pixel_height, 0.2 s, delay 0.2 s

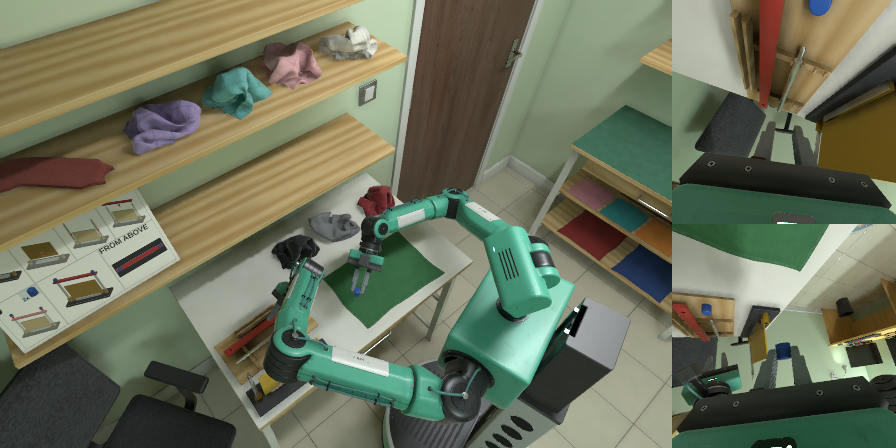R 60 1230 732, -27 57 -77, 94 0 -34, 20. L -209 1271 639, -56 70 -44, 70 13 -70, 26. Base. Camera 1405, -1 77 63, 100 1 0

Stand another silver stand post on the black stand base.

R357288175500500500480 L275327067489508491500 B500500500
